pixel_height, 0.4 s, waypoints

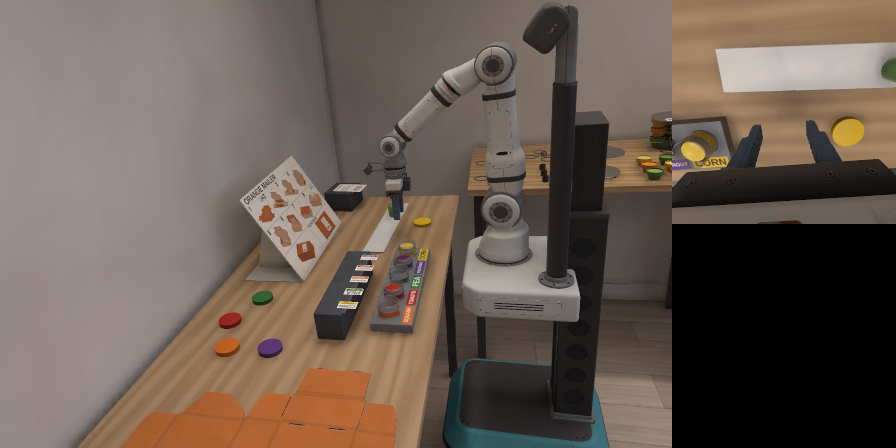R 118 634 1507, 0 100 -1, 27 1 96, 54. Base. Camera 730, -5 39 92, 99 13 0

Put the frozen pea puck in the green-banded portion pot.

R392196092501500500500 B500500500
